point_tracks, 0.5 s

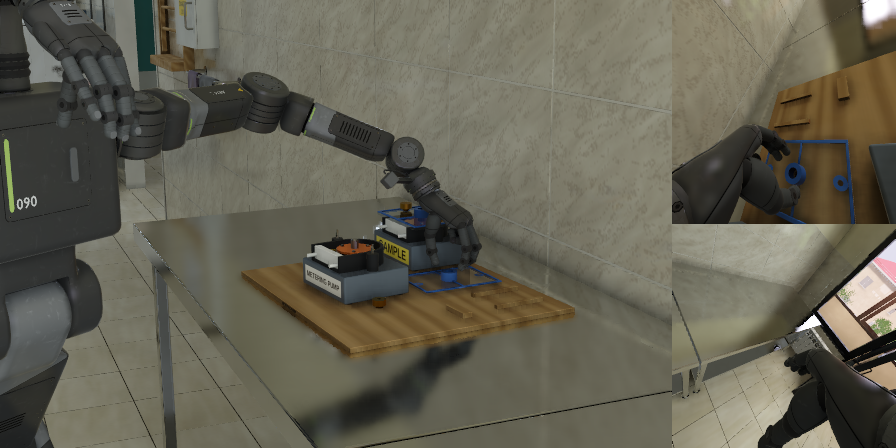R -270 -114 1198, 2 97 24, 77 14 -63, 96, tips 15 -12 123, 21 106 124, 4 106 125, -13 107 122, -28 104 102. L 221 72 2081, 2 97 24, -86 -11 50, 44, tips 15 -17 124, 24 -76 125, 6 -77 125, -10 -40 66, -21 -39 59. Camera 616, -2 -97 -23
0: (86.8, 12.6, 1.170)
1: (63.4, 117.5, 1.234)
2: (128.2, 125.4, 1.162)
3: (0.015, -0.012, 0.123)
4: (0.021, 0.106, 0.124)
5: (0.004, 0.106, 0.125)
6: (-0.013, 0.107, 0.122)
7: (-0.028, 0.104, 0.102)
10: (448.8, 199.8, 2.053)
11: (433.6, 257.9, 2.097)
12: (463.6, 261.9, 2.065)
13: (0.015, -0.017, 0.124)
14: (0.024, -0.076, 0.125)
15: (0.006, -0.077, 0.125)
16: (-0.010, -0.040, 0.066)
17: (-0.021, -0.039, 0.059)

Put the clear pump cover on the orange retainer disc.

0: (87.0, 12.6, 1.170)
1: (63.6, 117.6, 1.235)
2: (128.4, 125.3, 1.162)
10: (448.9, 206.4, 2.056)
11: (435.5, 264.4, 2.098)
12: (460.8, 268.1, 2.071)
13: (0.015, -0.022, 0.124)
14: (0.024, -0.071, 0.125)
15: (0.007, -0.073, 0.125)
17: (-0.021, -0.040, 0.059)
